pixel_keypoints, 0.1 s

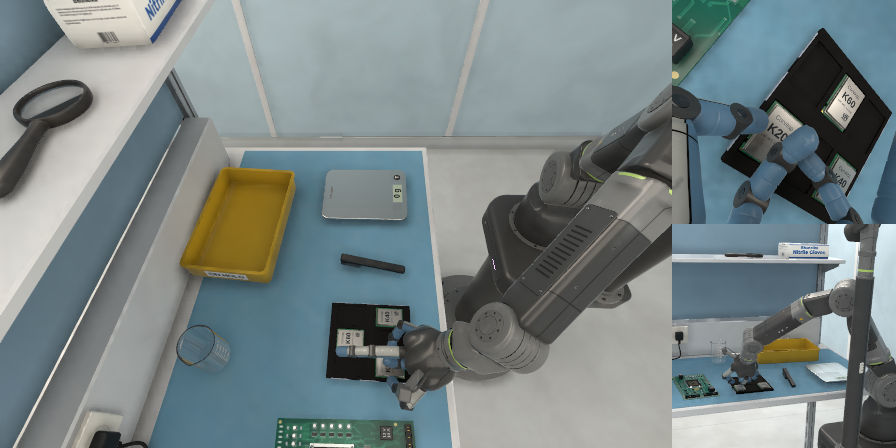R 100 267 622, -52 46 72, 8 -81 57, 38, tips 0 -27 133, 115 0 129, 0 27 133, 20 0 118. Camera 1582, -7 -56 -82

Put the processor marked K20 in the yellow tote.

R596694506551737504550683508t500500500i500500500m500500500r501500496
